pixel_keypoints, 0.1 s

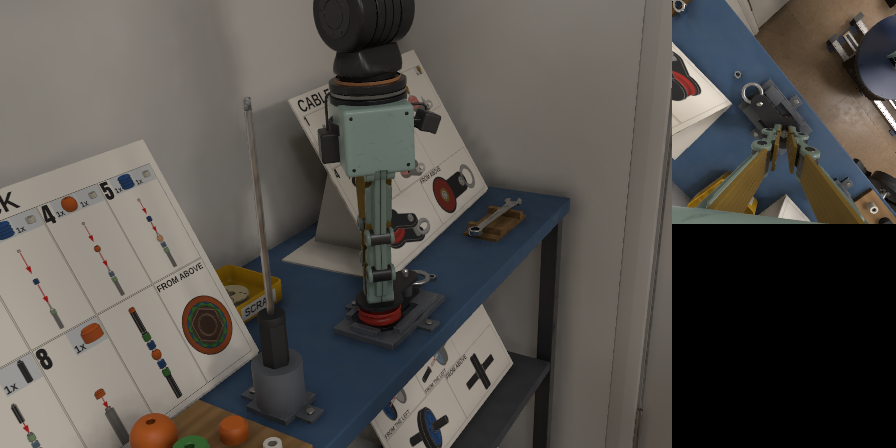R 54 74 940, 7 92 38, 15 37 -92, 12. Camera 495, -7 -92 -38

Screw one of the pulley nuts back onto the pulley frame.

R536453500542579494539589506
